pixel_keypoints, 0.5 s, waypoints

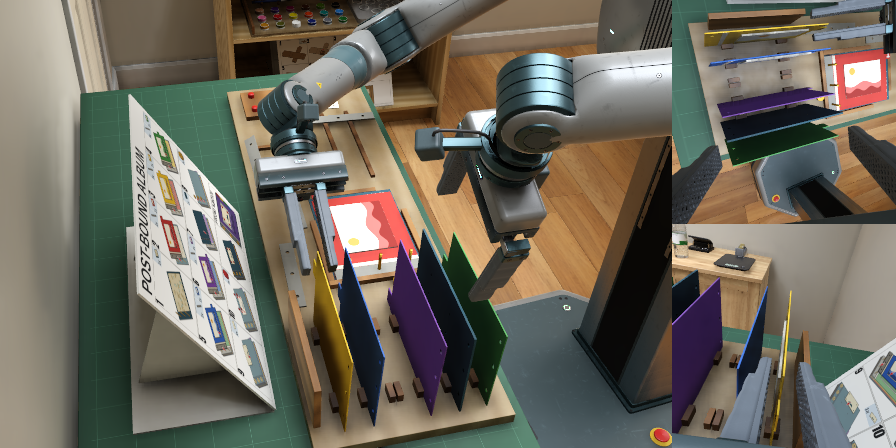R -24 54 1108, 20 88 -42, -97 11 -21, 26. L 149 16 928, -11 47 88, -21 -87 44, 128. Base. Camera 924, 3 -75 -66

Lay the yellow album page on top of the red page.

R467448500489559497475561502 L655439500 B500500500
